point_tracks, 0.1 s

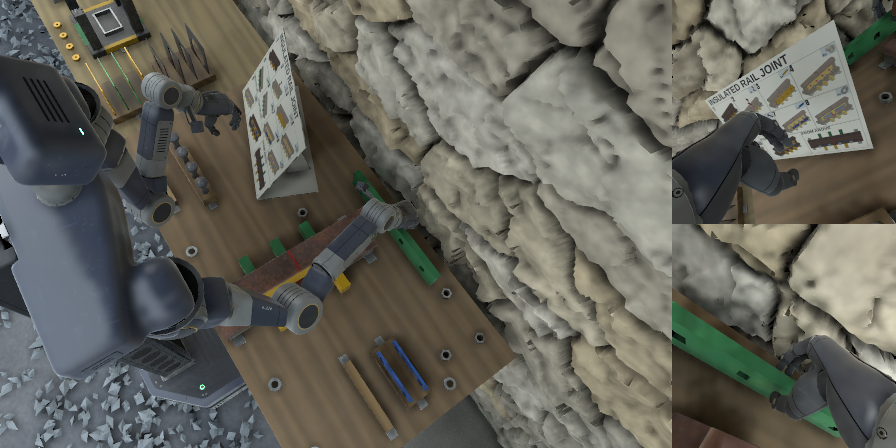R 174 -5 1347, -7 40 92, 83 -48 27, 31, tips 15 25 124, 24 71 125, 6 71 125, -10 40 66, -22 39 59. L -304 -262 1254, -6 40 91, -83 48 -27, 32, tips 15 -23 124, 23 -70 125, 7 -71 125, -10 -40 66, -21 -39 59. Base. Camera 1286, 7 -40 -91
0: (402.8, 203.5, 1.238)
1: (387.5, 225.5, 1.340)
2: (401.3, 217.1, 1.354)
3: (0.015, 0.025, 0.124)
4: (0.024, 0.071, 0.125)
5: (0.006, 0.071, 0.125)
6: (-0.010, 0.040, 0.066)
7: (-0.022, 0.039, 0.059)
10: (216.1, 98.7, 1.144)
11: (215.1, 131.3, 1.247)
12: (232.3, 123.1, 1.261)
13: (0.015, -0.023, 0.124)
14: (0.023, -0.070, 0.125)
15: (0.007, -0.071, 0.125)
16: (-0.010, -0.040, 0.066)
17: (-0.021, -0.039, 0.059)
base: (0.000, 0.000, 0.000)

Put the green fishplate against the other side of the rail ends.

0: (402.2, 204.2, 1.239)
1: (387.9, 225.6, 1.343)
2: (400.1, 218.1, 1.356)
3: (0.015, 0.024, 0.124)
4: (0.024, 0.070, 0.125)
5: (0.006, 0.070, 0.125)
6: (-0.009, 0.040, 0.066)
7: (-0.021, 0.039, 0.059)
10: (216.0, 98.7, 1.144)
11: (215.0, 131.3, 1.246)
12: (232.2, 123.1, 1.261)
13: (0.014, -0.022, 0.124)
